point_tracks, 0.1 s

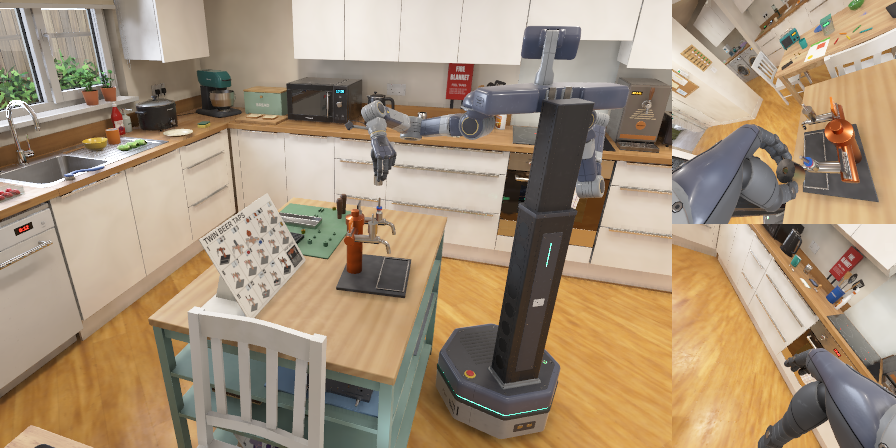R 1069 -296 2120, 0 91 42, -21 -41 89, 96, tips 15 -12 123, 21 106 124, 4 106 125, -13 107 122, -28 104 102. L 154 -172 1643, 0 91 41, -28 -40 87, 26, tips 15 -24 124, 23 -65 125, 7 -65 125, -10 -43 56, -22 -42 51. Base. Camera 877, 0 -91 -42
0: (571.2, 133.5, 2.070)
1: (574.2, 162.8, 2.068)
2: (557.8, 155.8, 2.172)
3: (0.015, -0.012, 0.123)
4: (0.021, 0.106, 0.124)
5: (0.004, 0.106, 0.125)
6: (-0.013, 0.107, 0.122)
7: (-0.028, 0.104, 0.102)
10: (379.2, 142.3, 1.593)
11: (375.6, 173.2, 1.663)
12: (380.3, 177.2, 1.622)
13: (0.015, -0.024, 0.124)
14: (0.023, -0.065, 0.125)
15: (0.007, -0.065, 0.125)
16: (-0.010, -0.043, 0.056)
17: (-0.022, -0.042, 0.051)
base: (0.000, 0.000, 0.000)

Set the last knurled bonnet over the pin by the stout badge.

0: (571.3, 133.5, 2.070)
1: (574.2, 162.8, 2.068)
2: (557.8, 155.8, 2.172)
10: (379.6, 141.6, 1.577)
11: (376.3, 173.6, 1.639)
12: (380.6, 176.0, 1.613)
13: (0.017, -0.044, 0.118)
14: (0.022, -0.053, 0.121)
15: (0.007, -0.057, 0.122)
16: (-0.011, -0.042, 0.056)
17: (-0.021, -0.041, 0.052)
